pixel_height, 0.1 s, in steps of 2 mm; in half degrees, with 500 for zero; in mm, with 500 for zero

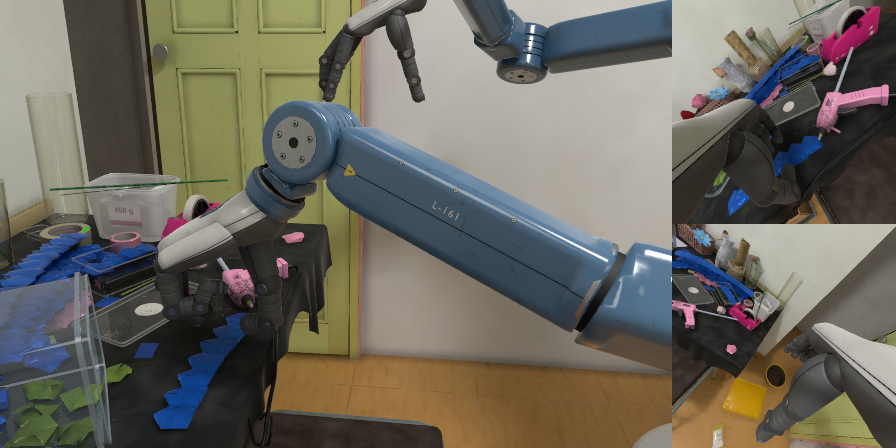R 67 139 1120, 0 100 0, -99 0 14, 136, tips 21 -15 175, 30 148 177, 6 149 178, -18 150 173, -40 147 146. L -140 364 645, -2 100 1, 96 2 -27, 28, tips 24 -32 155, 23 -101 156, 9 -62 106, -14 -57 94, -30 -56 85. Camera 1139, 0 33 94, 100 0 0

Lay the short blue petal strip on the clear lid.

R372091500500500500500 L221334384500500500499t500500500i500500500m499500500r500500500l500500500
